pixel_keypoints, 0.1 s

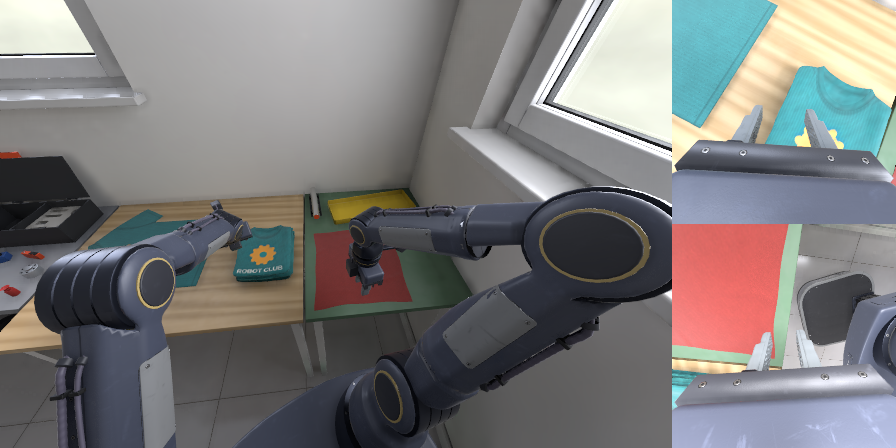R 72 168 619, 1 73 68, 30 65 -70, 32. L -346 57 772, -29 23 93, 87 -33 36, 56. Base. Camera 692, 0 -73 -68

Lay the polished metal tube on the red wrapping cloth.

R523557514514585510524608514 L393519539409519534387531535
